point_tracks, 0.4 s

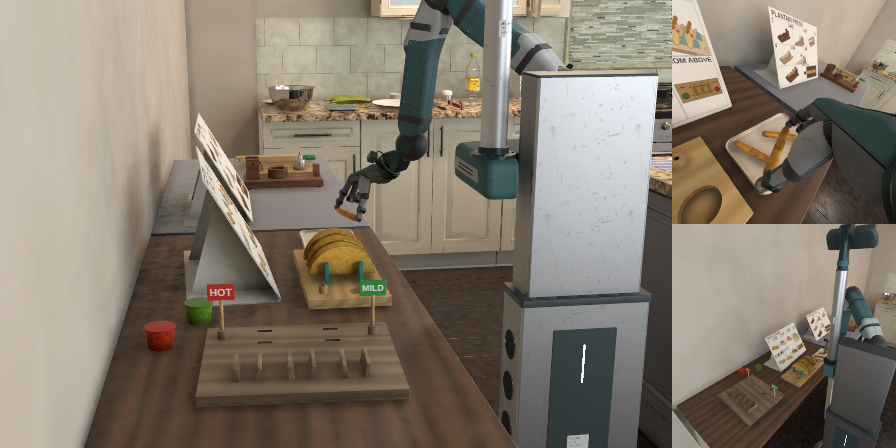R 30 -33 2136, -39 92 7, -48 -27 83, 63, tips 15 -6 124, 15 101 125, 6 43 68. Base. Camera 597, -1 -97 -25
0: (366.4, 165.2, 2.127)
1: (355.8, 214.3, 2.102)
2: (339.1, 205.5, 2.171)
3: (0.015, -0.006, 0.124)
4: (0.015, 0.101, 0.125)
5: (0.006, 0.043, 0.068)
base: (0.000, 0.000, 0.000)

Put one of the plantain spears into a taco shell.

0: (358.0, 159.7, 2.044)
1: (355.3, 211.9, 2.030)
2: (334.7, 205.3, 2.076)
3: (0.015, 0.000, 0.125)
4: (0.015, 0.094, 0.126)
